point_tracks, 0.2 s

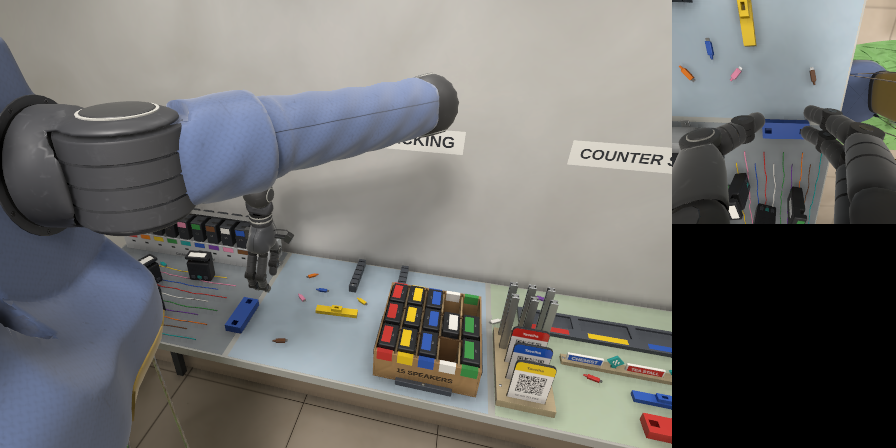R -192 149 1224, 1 86 51, -30 49 -82, 49, tips 0 -37 176, 15 35 178, -15 35 178. Base. Camera 923, -1 -86 -51
0: (262.5, 240.0, 1.162)
1: (271.6, 268.8, 1.252)
2: (261.1, 283.4, 1.195)
3: (0.000, -0.037, 0.176)
4: (0.015, 0.035, 0.178)
5: (-0.015, 0.035, 0.178)
base: (0.000, 0.000, 0.000)

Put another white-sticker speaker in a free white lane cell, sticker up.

0: (242.0, 235.1, 1.184)
1: (250.3, 263.5, 1.275)
2: (243.0, 278.1, 1.215)
